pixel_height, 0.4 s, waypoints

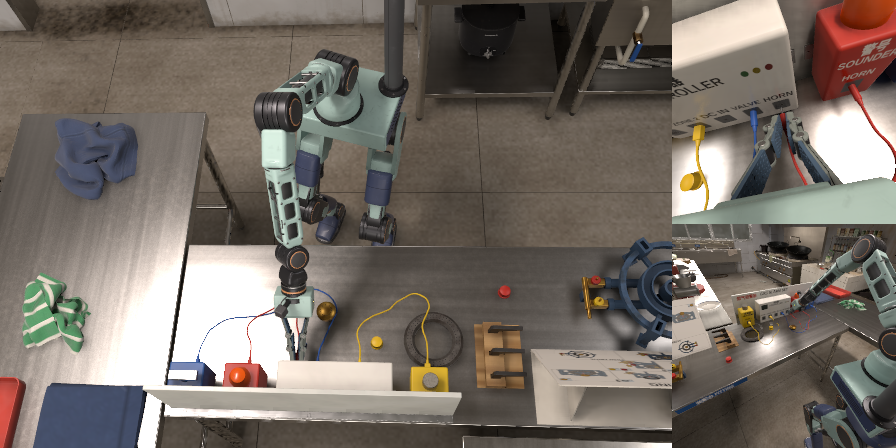R -222 1689 452, -3 74 -67, -100 0 4, 9. Base. Camera 1758, -6 90 44, 100 7 0

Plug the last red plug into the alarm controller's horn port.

R296355068500500500491 B500500500
